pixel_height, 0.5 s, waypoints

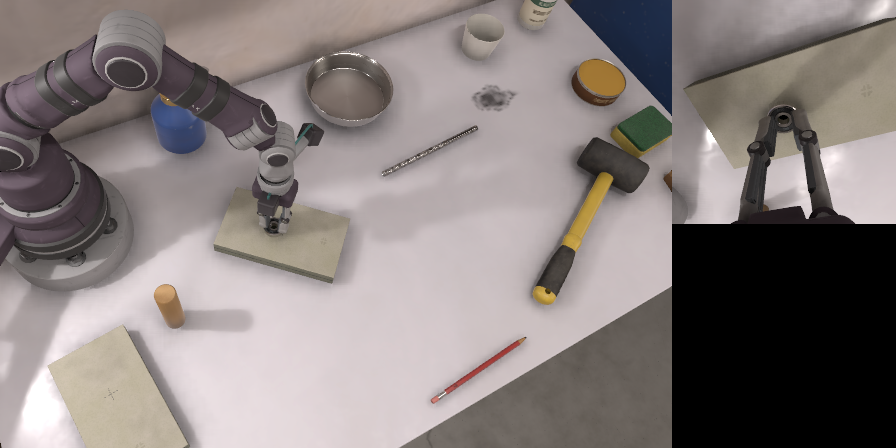R -6 741 392, 0 100 0, 96 0 -28, 15. Camera 790, 10 88 47, 99 -11 0

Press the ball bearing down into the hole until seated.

R272223037500500500499
